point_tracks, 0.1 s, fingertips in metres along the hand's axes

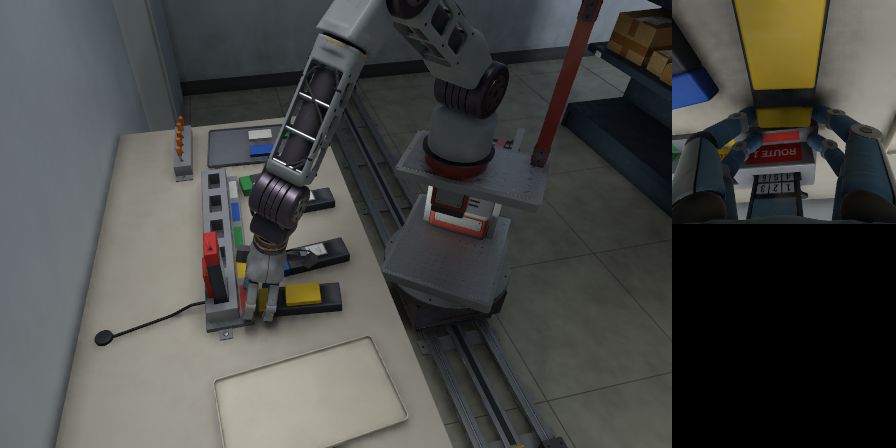R -152 145 922, -25 74 63, 11 66 -74, 57, tips 18 -36 147, 18 37 147, -18 35 147, -18 -35 147. Base. Camera 744, 0 -75 -66
0: (266.0, 254.8, 0.847)
1: (256.5, 283.2, 0.950)
2: (256.1, 314.1, 0.893)
3 thumb: (0.018, -0.036, 0.147)
4 index: (0.018, 0.037, 0.147)
5 middle: (-0.018, 0.035, 0.147)
6 ring: (-0.018, -0.035, 0.147)
base: (0.000, 0.000, 0.000)

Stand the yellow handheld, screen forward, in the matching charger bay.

0: (266.0, 254.9, 0.847)
1: (256.5, 286.6, 0.943)
2: (256.1, 310.2, 0.900)
3 thumb: (0.018, -0.025, 0.144)
4 index: (0.018, 0.021, 0.143)
5 middle: (-0.018, 0.021, 0.143)
6 ring: (-0.018, -0.020, 0.144)
